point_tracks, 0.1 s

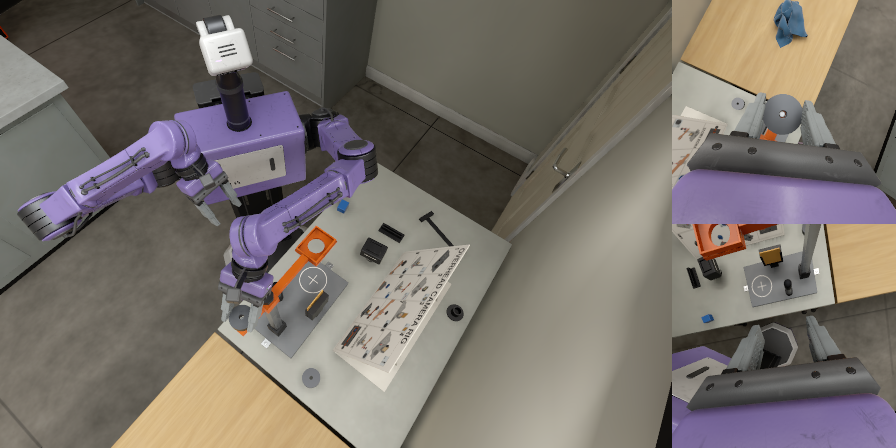R -273 -33 890, 31 68 66, -62 68 -40, 60. L -205 202 772, -25 86 44, -93 -34 13, 50. Base. Camera 1166, 5 -47 -88
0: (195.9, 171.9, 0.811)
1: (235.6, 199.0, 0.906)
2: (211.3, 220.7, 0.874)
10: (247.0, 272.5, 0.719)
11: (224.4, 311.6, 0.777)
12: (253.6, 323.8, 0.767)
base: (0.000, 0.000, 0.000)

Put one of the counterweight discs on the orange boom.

0: (196.0, 171.7, 0.811)
1: (235.7, 198.8, 0.906)
2: (211.4, 220.5, 0.874)
10: (247.4, 273.0, 0.724)
11: (226.9, 312.7, 0.781)
12: (251.8, 323.1, 0.773)
